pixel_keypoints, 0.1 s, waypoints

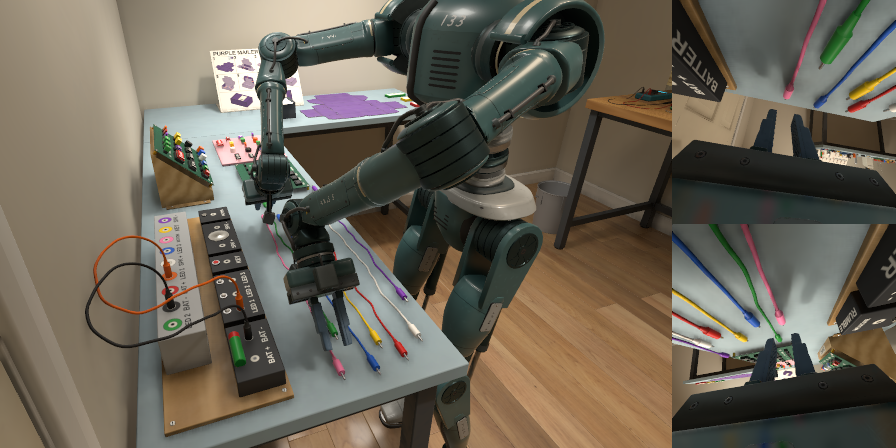R -184 -51 1118, -24 32 92, -94 18 -31, 22. L 1 182 686, 26 93 -24, 94 -18 30, 22. Base. Camera 1365, 0 -88 -48

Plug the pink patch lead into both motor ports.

R431449506433474505420478507 L480575509512677511487688511 B499500500
